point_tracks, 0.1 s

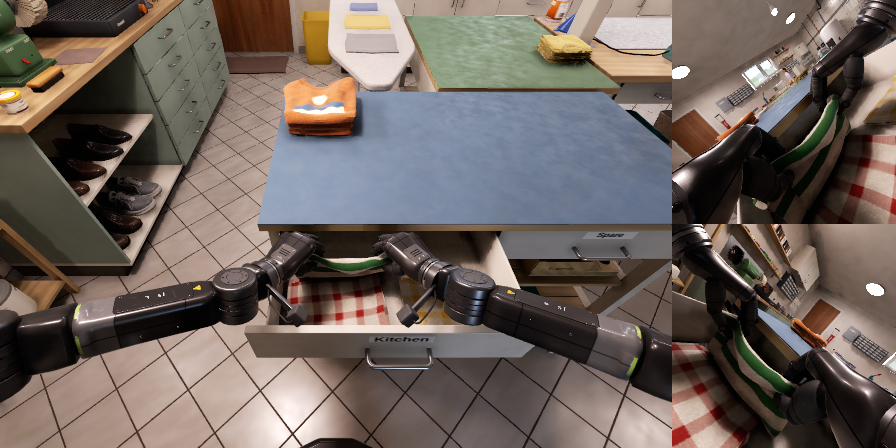R 100 81 703, -27 26 93, -46 -88 11, 3, tips 18 42 122, 21 60 125, 4 59 124, -12 56 122, -27 58 109. L -47 80 703, 27 26 93, -46 88 -11, 5, tips 16 -39 123, 21 -60 125, 4 -58 125, -13 -54 121, -28 -55 109. Base. Head 0 46. Camera 1387, 0 -67 -74
0: (406.9, 249.8, 0.592)
1: (383.1, 264.4, 0.702)
2: (378.2, 255.1, 0.704)
3: (0.018, 0.042, 0.122)
4: (0.021, 0.060, 0.125)
5: (0.004, 0.059, 0.124)
6: (-0.012, 0.056, 0.122)
7: (-0.027, 0.058, 0.109)
10: (291.8, 249.3, 0.592)
11: (310.8, 264.2, 0.702)
12: (316.0, 254.2, 0.705)
13: (0.016, -0.039, 0.123)
14: (0.021, -0.060, 0.125)
15: (0.004, -0.058, 0.125)
16: (-0.013, -0.054, 0.121)
17: (-0.028, -0.055, 0.109)
base: (0.000, 0.000, 0.000)
head: (-0.001, 0.799)

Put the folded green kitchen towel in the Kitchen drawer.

0: (406.4, 253.4, 0.592)
1: (383.7, 269.5, 0.700)
2: (379.1, 261.4, 0.704)
3: (0.017, 0.049, 0.119)
4: (0.021, 0.052, 0.122)
10: (292.8, 253.3, 0.591)
11: (310.5, 269.3, 0.700)
12: (315.0, 261.3, 0.703)
13: (0.017, -0.052, 0.118)
14: (0.020, -0.050, 0.122)
15: (0.004, -0.053, 0.123)
16: (-0.013, -0.054, 0.122)
